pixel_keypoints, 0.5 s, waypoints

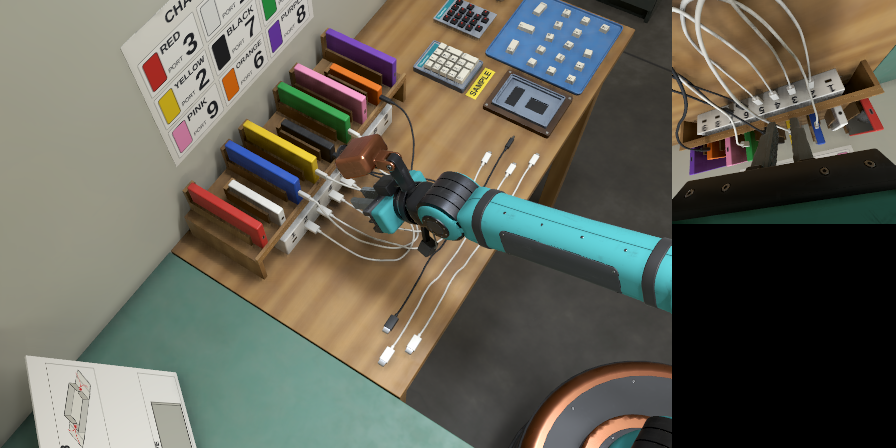R 48 -46 1260, -57 -8 82, -64 66 -38, 18. Camera 1199, -6 -48 -87

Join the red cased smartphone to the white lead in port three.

R609410475595395487575400494
